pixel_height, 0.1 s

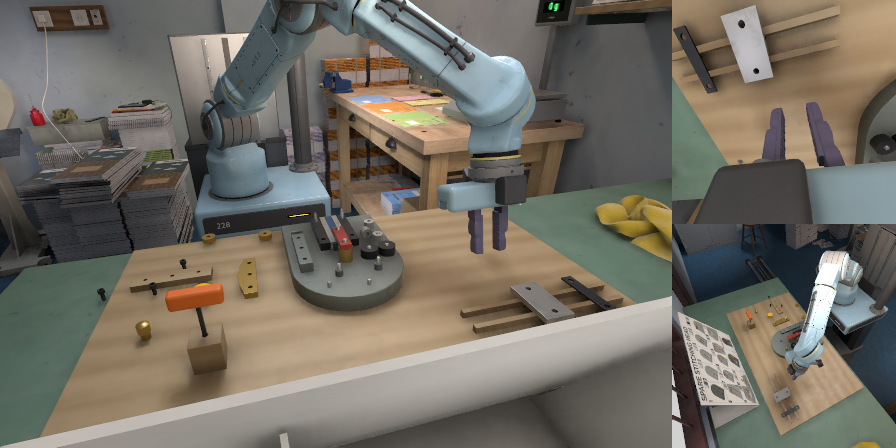R 214 264 463, 5 97 -25, -97 0 -23, 23. Camera 349, -2 44 90, 100 4 0

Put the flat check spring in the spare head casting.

R537250076492500498500
